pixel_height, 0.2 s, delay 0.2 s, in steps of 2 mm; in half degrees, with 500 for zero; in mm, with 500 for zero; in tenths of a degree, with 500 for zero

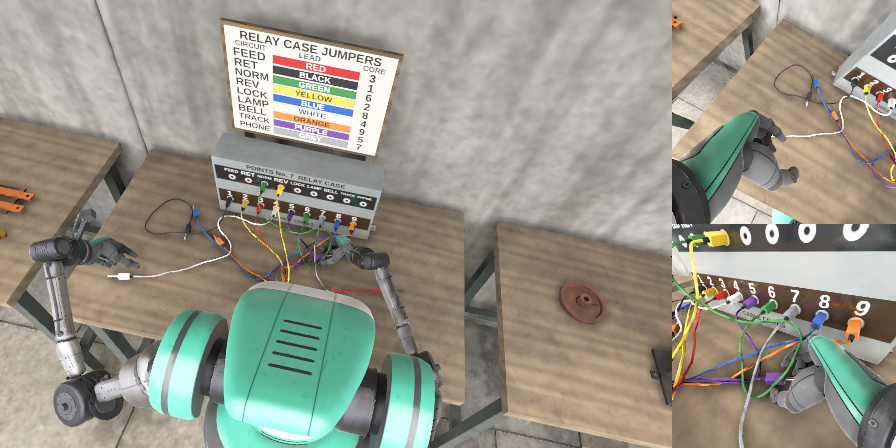R 85 1189 743, -64 77 -4, -6 0 100, 23, tips 15 21 124, 15 74 126, 6 44 74, -10 40 66, -21 39 59. L -434 1031 599, 74 67 -1, 43 -48 -76, 28, tips 15 -17 124, 15 -76 125, 6 -43 74, -10 -40 66, -22 -39 59. Base. Camera 2055, 8 80 59, 99 -11 0

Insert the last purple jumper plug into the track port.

R322255433500499500496t500503500i500494499m500499501r500501499l500499501 L132258512500500500499t500500500i500500500m500499500r500500500l500500500 B500500500
